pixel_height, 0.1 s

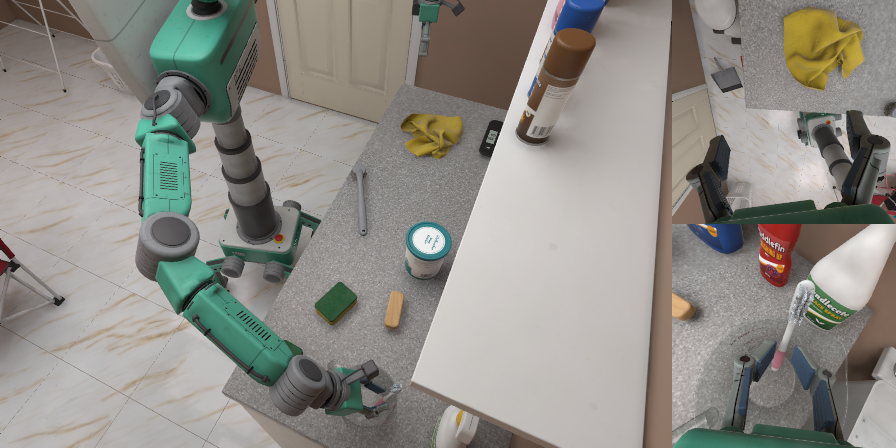R 58 909 206, 67 74 7, 11 0 -99, 21. L 239 772 1187, 0 100 0, -16 0 -99, 116. Base. Camera 1029, -3 82 57, 100 3 0

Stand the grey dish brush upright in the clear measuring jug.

R365391150500500500500 L423041257 B500500500
